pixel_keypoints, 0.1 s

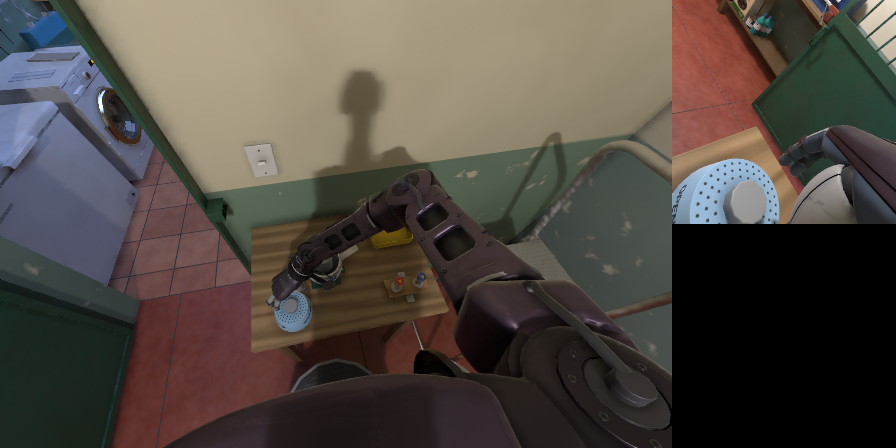R -128 206 684, -2 53 85, -85 44 -30, 73, tips 12 -3 105, 20 82 106, 5 82 105, -8 34 52, -19 34 48. Base. Head -13 56. Camera 797, 0 -57 -82

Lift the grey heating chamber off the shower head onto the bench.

R451572452474579465439604468t500499500i500501500m500501500r500500501l501500500 B500500500 E501500
